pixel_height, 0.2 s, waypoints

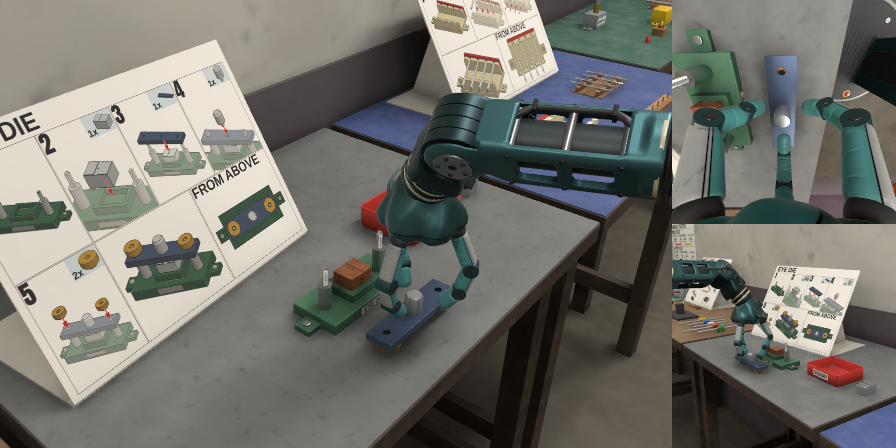R 95 498 667, 0 100 0, 32 0 -95, 50, tips 0 -34 153, 29 17 152, -29 17 152. Base. Camera 549, 0 52 86, 100 0 0

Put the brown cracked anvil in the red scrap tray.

R415284062500513500506t500498500i502501500m497501500 B500500500
